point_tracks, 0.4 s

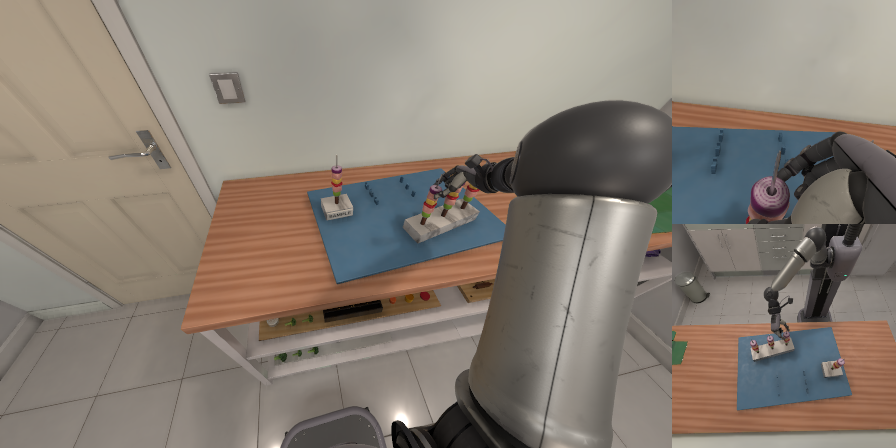R 272 -92 600, -59 44 68, 26 -69 67, 24, tips 12 13 104, 13 64 105, 5 36 61, -8 34 54. Base. Camera 545, 0 -70 -72
0: (483.0, 160.5, 0.519)
1: (436.8, 193.5, 0.585)
2: (436.2, 183.8, 0.615)
3: (0.012, 0.013, 0.104)
4: (0.013, 0.064, 0.105)
5: (0.005, 0.036, 0.061)
6: (-0.008, 0.034, 0.054)
base: (0.000, 0.000, 0.000)

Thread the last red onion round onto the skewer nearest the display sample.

0: (521.6, 136.7, 0.466)
1: (466.3, 177.4, 0.528)
2: (463.4, 165.0, 0.567)
3: (0.012, 0.005, 0.104)
4: (0.013, 0.073, 0.105)
5: (0.005, 0.036, 0.062)
6: (-0.009, 0.033, 0.056)
